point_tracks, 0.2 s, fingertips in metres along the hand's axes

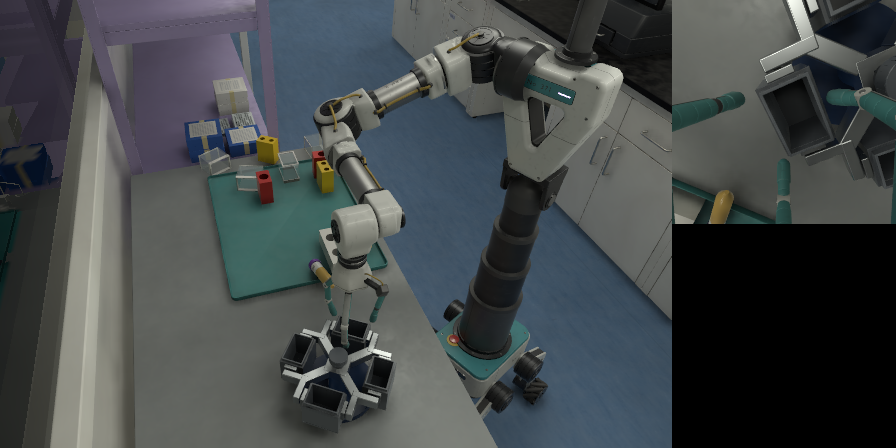R 34 229 1181, 1 77 64, -95 20 -23, 93, tips 0 -52 199, 48 28 199, -45 25 200. Base. Camera 1054, 1 -75 -66
0: (350.6, 286.9, 1.104)
1: (373.1, 317.1, 1.194)
2: (326.4, 329.0, 1.168)
3 thumb: (0.000, -0.052, 0.199)
4 index: (0.048, 0.028, 0.199)
5 middle: (-0.045, 0.025, 0.200)
base: (0.000, 0.000, 0.000)

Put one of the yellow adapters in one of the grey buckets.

0: (350.6, 281.5, 1.095)
1: (372.6, 312.4, 1.185)
2: (326.8, 324.0, 1.160)
4 index: (0.045, 0.026, 0.199)
5 middle: (-0.045, 0.026, 0.199)
